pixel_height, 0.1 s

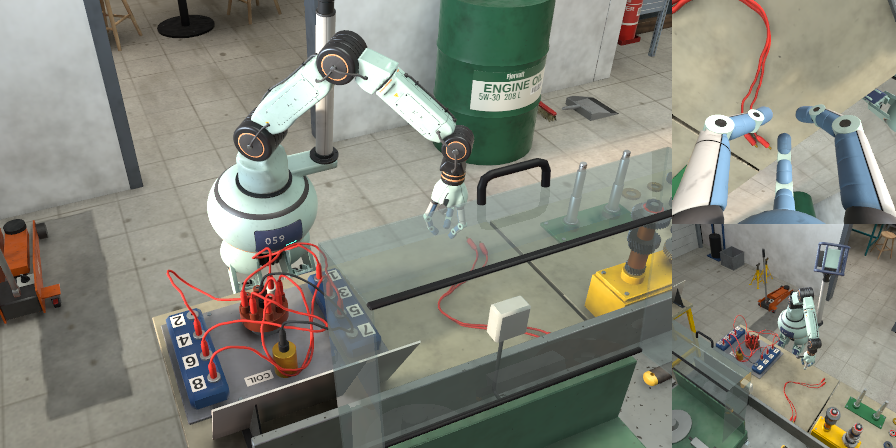R 256 1121 1445, -6 100 -5, -64 0 77, 32, tips 0 -24 147, 21 12 147, -21 12 146. Base. Camera 1280, -2 60 80, 100 3 0

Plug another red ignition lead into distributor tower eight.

R459226139499476500499t500500500i500500501m500500500
